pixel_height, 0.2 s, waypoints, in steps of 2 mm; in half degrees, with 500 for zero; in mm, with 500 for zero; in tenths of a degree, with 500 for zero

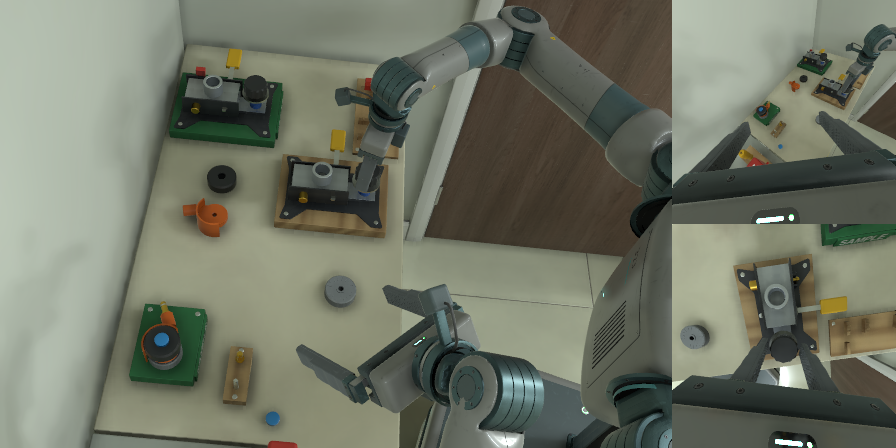R 164 1186 891, -7 100 3, 34 0 94, 58. L 92 856 405, -46 68 57, 78 0 63, 128. Base. Camera 2049, 7 84 54, 100 -8 0

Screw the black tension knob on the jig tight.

R367171433497500492500 L350324596 B500500500
